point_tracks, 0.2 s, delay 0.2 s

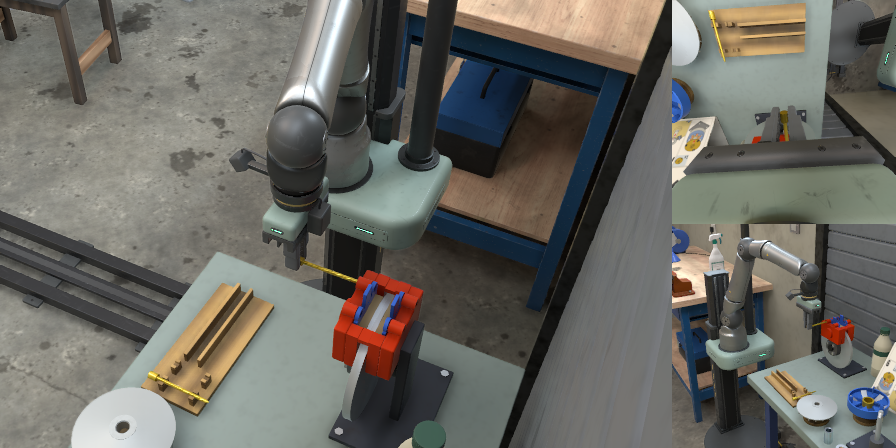R -58 47 1145, -4 69 72, 41 -64 64, 11. Camera 1096, 4 -69 -72
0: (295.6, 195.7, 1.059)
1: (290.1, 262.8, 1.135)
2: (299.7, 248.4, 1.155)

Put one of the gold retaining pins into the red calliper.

0: (300.8, 197.8, 1.057)
1: (296.7, 262.4, 1.136)
2: (303.0, 252.9, 1.150)
